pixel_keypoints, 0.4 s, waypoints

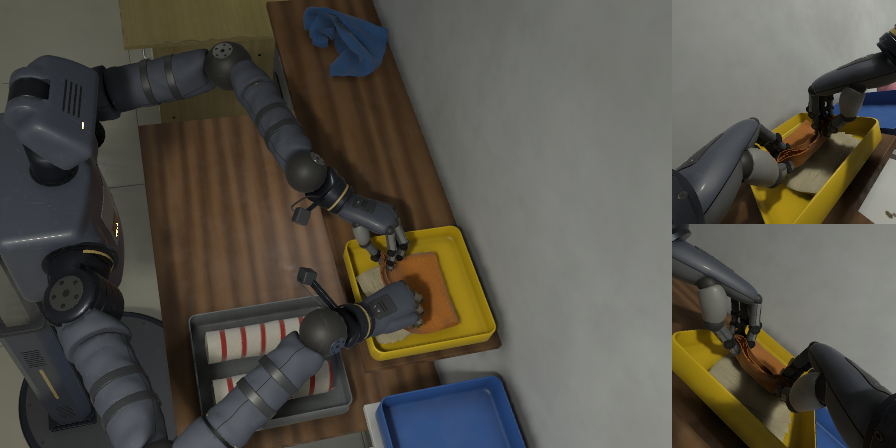R 113 147 1277, 28 27 92, 82 -57 -8, 0, tips 15 41 123, 19 55 126, 3 54 125, -13 48 122, -27 50 109. L 92 68 1324, 28 80 52, -91 5 40, 0, tips 16 -40 124, 23 -54 126, 4 -56 125, -13 -48 122, -27 -50 109. Base. Camera 2424, 12 -53 -84

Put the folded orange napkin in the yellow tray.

R546606502556629501565620501t503523490i501483493m501493497r500500500l500500500 L530476501541556502553556501t502476489i497515493m501507497r500500500l500500500 B500500500
